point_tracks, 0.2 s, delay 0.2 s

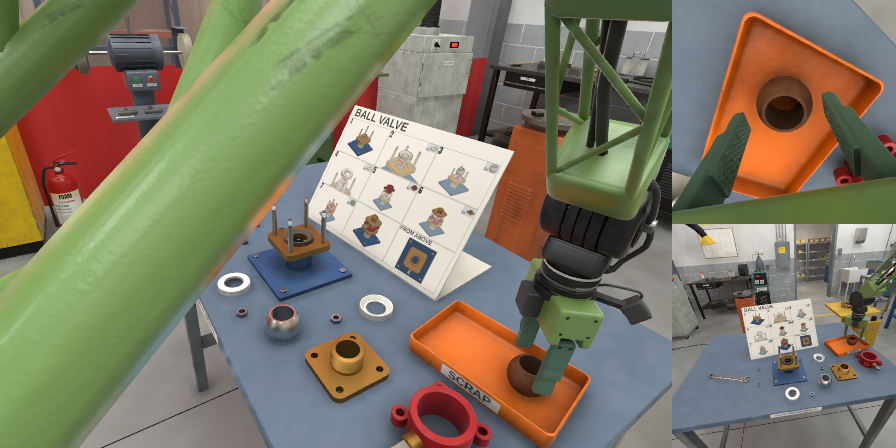R 275 195 547, -5 88 48, -13 47 -87, 72. Base. Camera 466, 5 -88 -48
0: (559.2, 294.8, 0.489)
1: (522.3, 338.6, 0.587)
2: (542.7, 390.3, 0.506)
base: (0.000, 0.000, 0.000)

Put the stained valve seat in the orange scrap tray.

0: (548.4, 246.9, 0.477)
1: (511.8, 300.8, 0.572)
2: (532.7, 344.8, 0.497)
